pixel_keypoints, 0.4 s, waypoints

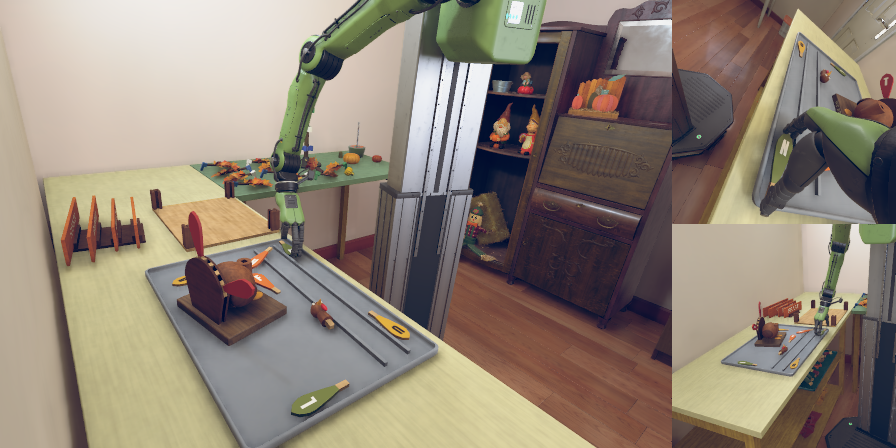R -130 48 1097, -21 84 50, 36 54 -76, 96, tips 15 -11 123, 24 105 124, 6 106 125, -10 40 66. Base. Camera 495, 6 -93 -37

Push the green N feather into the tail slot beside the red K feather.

R459464476445495481453532497t500500500i499494502m500494501r500500500 B500500500
